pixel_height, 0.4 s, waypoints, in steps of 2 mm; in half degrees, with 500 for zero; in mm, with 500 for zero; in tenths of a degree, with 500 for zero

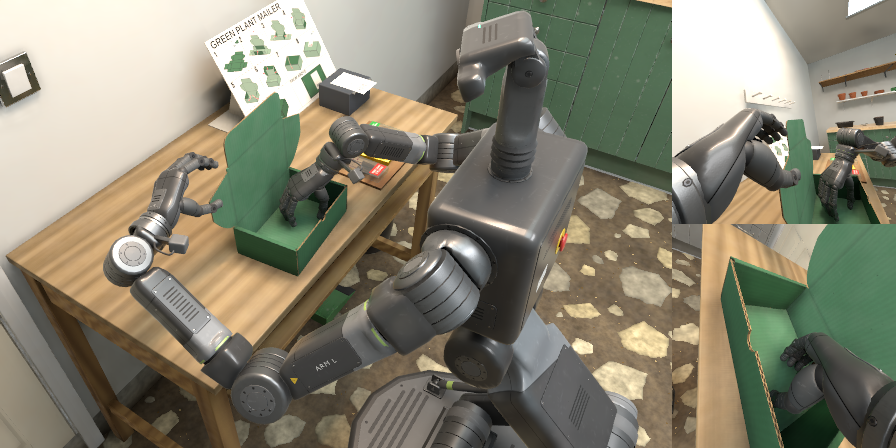R -70 910 984, -1 100 0, -95 -1 -32, 49, tips 15 16 124, 20 81 126, 3 79 126, -12 78 122, -28 81 109. L -230 677 823, 57 44 69, 14 78 -61, 56, tips 15 -11 124, 21 -83 125, 4 -82 125, -12 -83 122, -28 -85 109. Base. Camera 1767, 0 69 73, 100 0 0

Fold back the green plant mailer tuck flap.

R308221422500500497483t501513498i500493499m501495499r500500500l500500500 L204174553506496481499t500500500i500500500m500500500r500500500 B500500500
